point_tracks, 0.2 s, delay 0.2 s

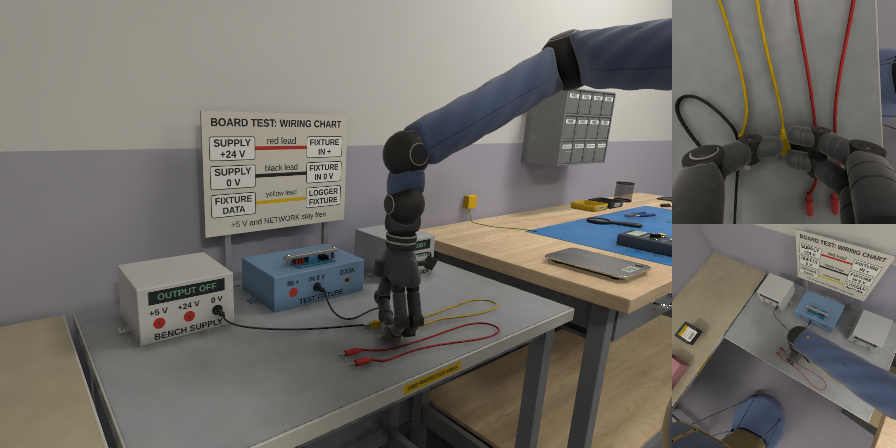R 116 218 931, -6 97 22, 32 23 -92, 2, tips 0 -12 158, 15 12 160, -15 12 160. Base. Camera 437, 3 -97 -23
0: (396.9, 273.9, 0.904)
1: (389.3, 327.3, 0.941)
2: (394.1, 332.1, 0.920)
3: (0.000, -0.012, 0.158)
4: (0.015, 0.012, 0.160)
5: (-0.015, 0.012, 0.160)
base: (0.000, 0.000, 0.000)

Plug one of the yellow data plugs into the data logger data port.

0: (394.4, 273.5, 0.908)
1: (387.8, 326.4, 0.946)
2: (393.4, 331.6, 0.923)
3: (0.000, -0.015, 0.160)
